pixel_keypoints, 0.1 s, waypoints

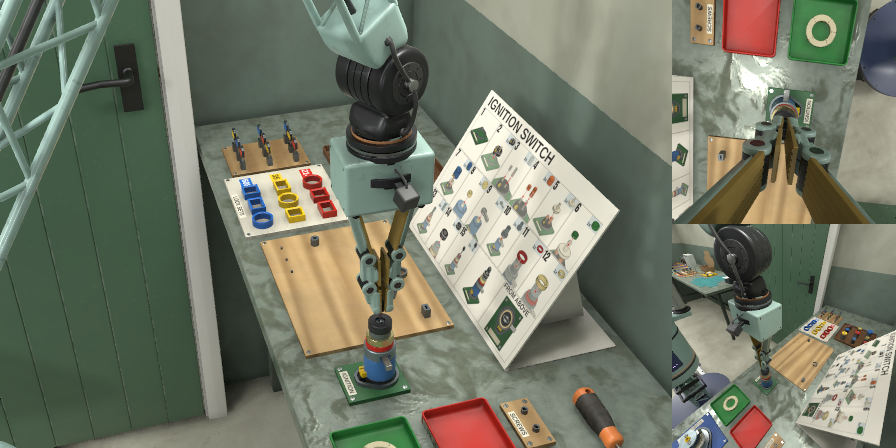R 63 99 1264, 2 84 55, -97 16 -21, 4. Base. Camera 938, -2 -83 -55

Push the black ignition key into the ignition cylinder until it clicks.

R544505503549607503536611503 B500500500
